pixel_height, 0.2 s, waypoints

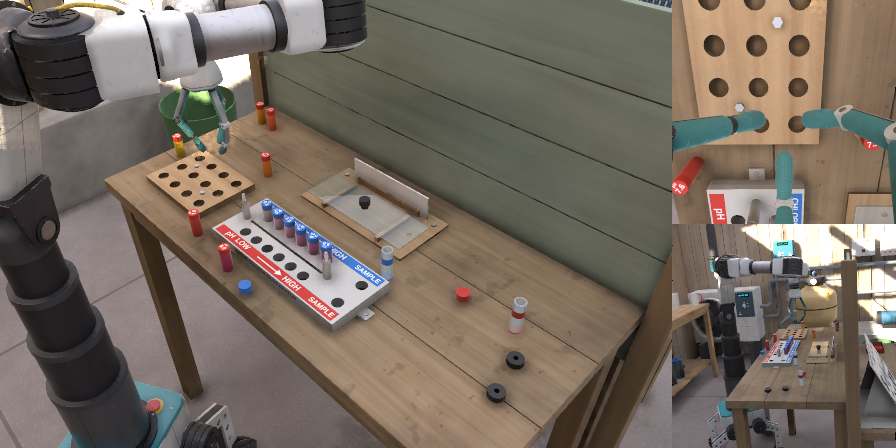R -290 698 1124, 1 100 -1, 98 -1 22, 36, tips 0 -25 199, 21 12 199, -21 12 199. Base. Camera 814, -2 64 77, 100 4 0

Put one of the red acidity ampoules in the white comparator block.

R197133115501500501501t500500500i499500500m500500500 B500500500
